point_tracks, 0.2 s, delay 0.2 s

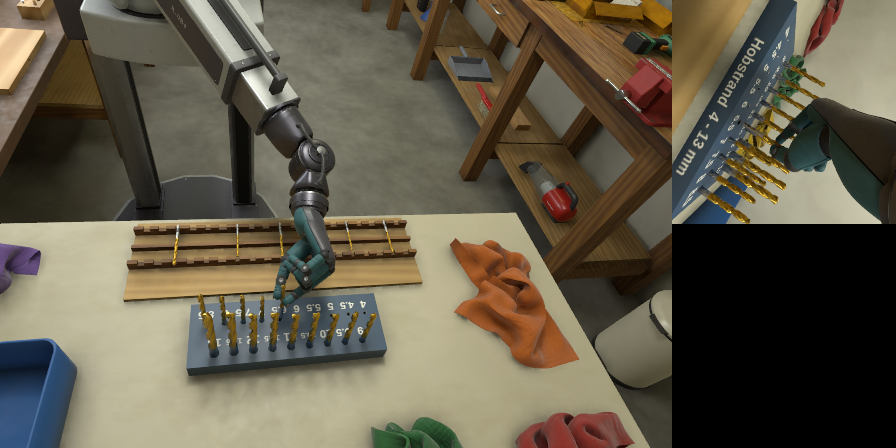R -81 109 633, -62 71 -32, 78 59 -21, 0, tips 21 41 122, 20 59 122, 6 29 74, -9 26 81, -17 28 71. Base. Camera 1468, 15 -64 -75
0: (331.1, 237.2, 0.672)
1: (278.0, 288.8, 0.635)
2: (287.7, 296.8, 0.631)
3: (0.021, 0.041, 0.122)
4: (0.020, 0.059, 0.122)
5: (0.006, 0.029, 0.074)
6: (-0.009, 0.026, 0.081)
7: (-0.017, 0.028, 0.071)
base: (0.000, 0.000, 0.000)

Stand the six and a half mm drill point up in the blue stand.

0: (329.7, 241.1, 0.680)
1: (277.2, 292.3, 0.643)
2: (286.7, 300.3, 0.639)
3: (0.022, 0.046, 0.120)
4: (0.021, 0.054, 0.121)
6: (-0.009, 0.026, 0.080)
7: (-0.016, 0.028, 0.071)
